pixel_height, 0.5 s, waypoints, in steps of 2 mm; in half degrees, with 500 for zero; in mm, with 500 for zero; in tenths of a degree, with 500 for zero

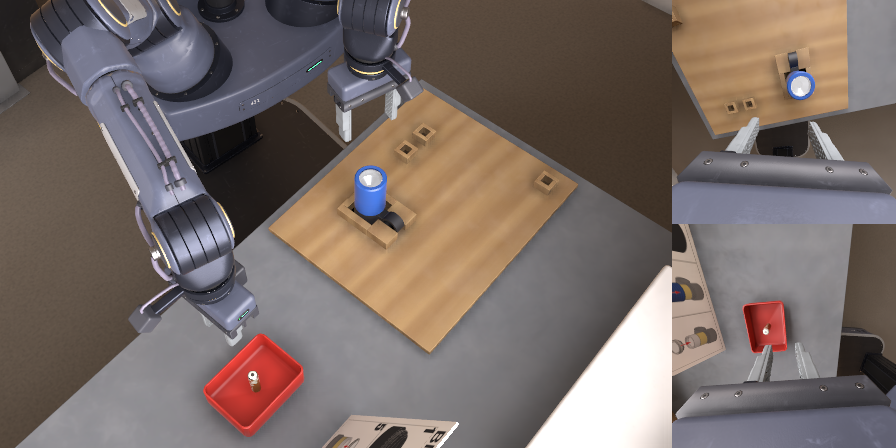R -166 939 449, 0 100 0, -75 0 66, 32. L 31 920 775, 0 100 0, -86 0 -51, 70. Base. Camera 1844, -2 84 54, 100 2 0

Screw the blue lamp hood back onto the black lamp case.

done
